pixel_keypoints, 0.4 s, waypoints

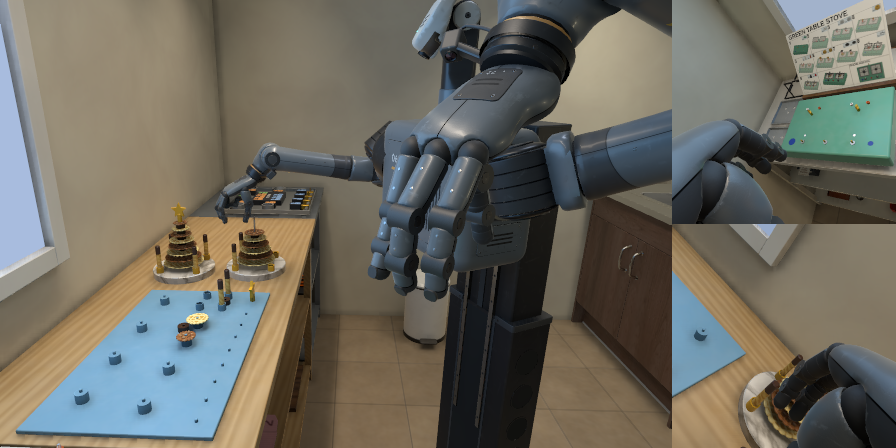R -308 -18 1380, -7 96 29, -97 0 -23, 44, tips 17 17 124, 26 77 124, 6 77 125, -13 40 66. L 82 17 346, -1 95 30, 73 -20 66, 96, tips 17 13 122, 29 -106 123, 6 -107 125, -18 -107 121. Base. Camera 596, 1 -95 -30

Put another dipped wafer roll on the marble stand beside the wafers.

R391491412403552413382553414t500500500i500501500m500500500r500500500 L619287501 B500500500
